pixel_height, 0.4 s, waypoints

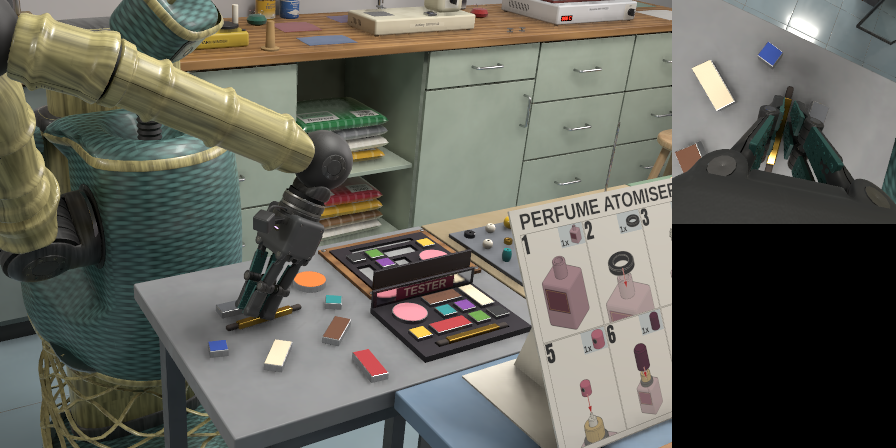R -86 608 1030, -37 89 -26, -57 0 82, 11. Camera 641, 2 42 91, 100 -5 0

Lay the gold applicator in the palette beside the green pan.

R264286056500478500498
